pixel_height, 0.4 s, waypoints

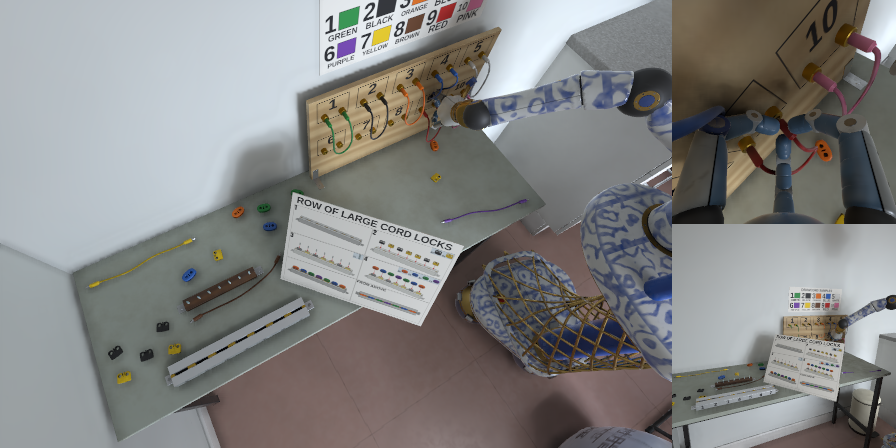R 368 875 807, -11 69 71, 56 64 -53, 13, tips 0 -14 131, 13 6 132, -13 7 132. Base. Camera 1016, 4 91 41, 100 -4 0

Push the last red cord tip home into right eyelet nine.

R438108139525490514511t500495501i505504501m496504501 B500500500
